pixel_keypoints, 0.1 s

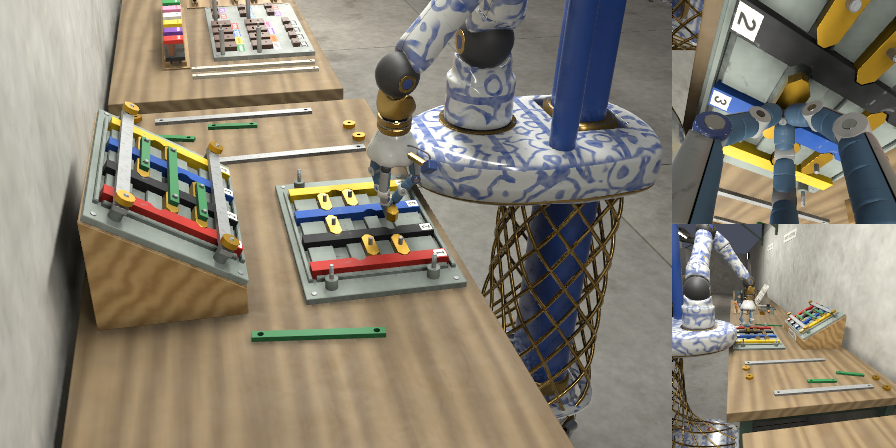R 98 -49 1484, -1 78 62, -98 10 -15, 3, tips 0 -10 145, 8 5 145, -7 5 144. Base. Camera 784, 0 -86 -51

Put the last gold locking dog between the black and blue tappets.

R556376500557458500548459500t500510495i488492492m511493492 B500500500
